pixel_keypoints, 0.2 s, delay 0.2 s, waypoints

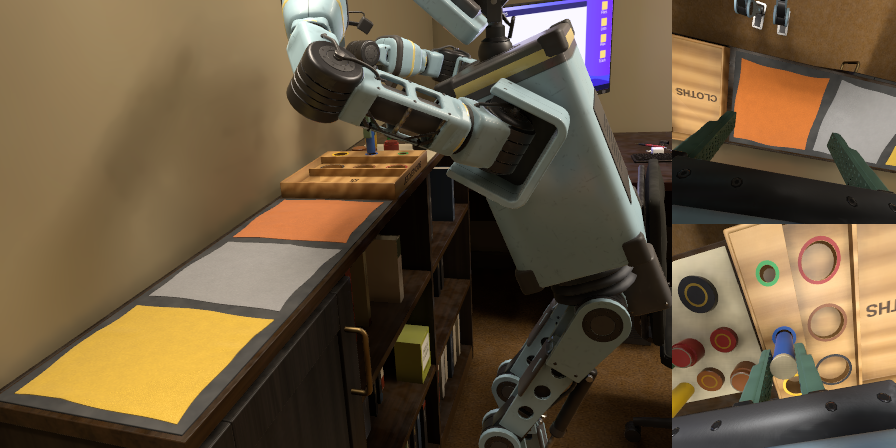R 92 -251 1699, 11 94 32, -37 34 -87, 26. L -14 -249 1234, 10 94 32, -37 34 -87, 110. Base. Camera 429, -10 -94 -33

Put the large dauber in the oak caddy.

R528302502535365500531371504 L486218499479320499504304499 B500500500
